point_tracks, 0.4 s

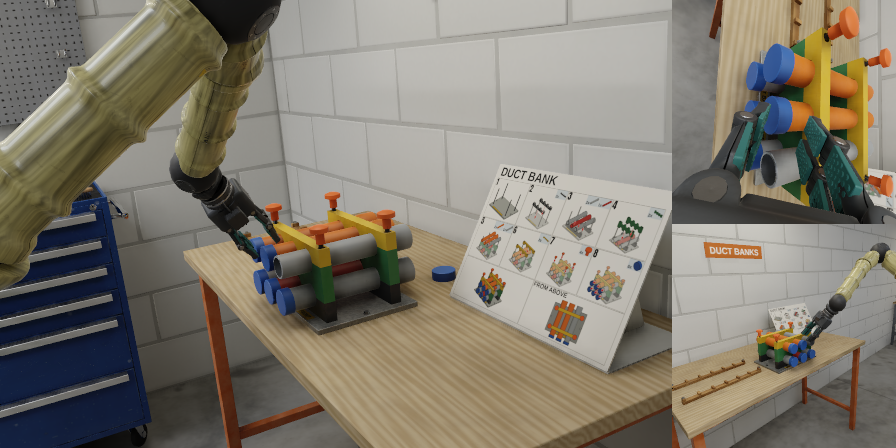R -156 29 1305, 41 55 72, 80 -60 0, 42. Base. Camera 526, -10 -96 -25
0: (226.8, 203.3, 1.218)
1: (246.0, 246.4, 1.305)
2: (270.6, 228.0, 1.305)
base: (0.000, 0.000, 0.000)

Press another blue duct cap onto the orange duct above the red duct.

0: (228.1, 205.6, 1.222)
1: (247.2, 248.4, 1.309)
2: (271.7, 230.1, 1.309)
base: (0.000, 0.000, 0.001)
